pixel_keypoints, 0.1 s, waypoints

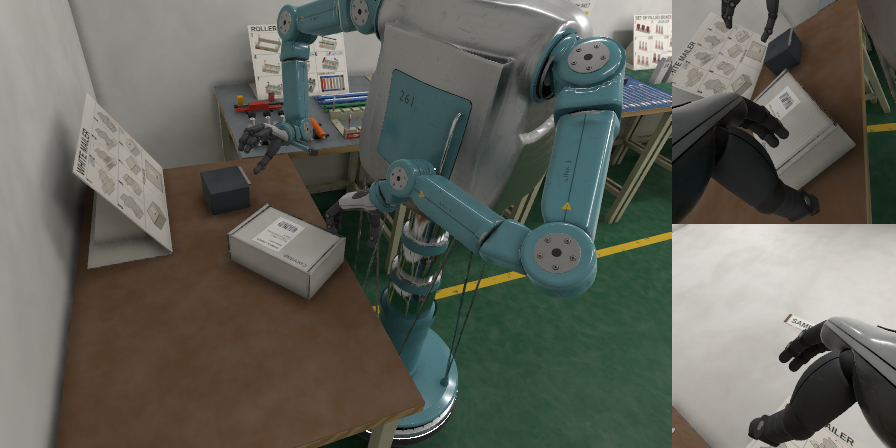R -209 -162 1088, -50 79 -36, -15 -49 -86, 70, tips 15 4 124, 21 89 125, 4 89 125. L 39 22 953, -7 78 63, 85 37 -36, 70, tips 15 -4 125, 21 -89 125, 4 -89 125. Base. Camera 766, 7 -78 -62

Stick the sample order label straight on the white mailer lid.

R443352500421417497411386503t500500500i500500500m500500500 L535453481547532482510509483t500500500i500500500m500500500 B500500500
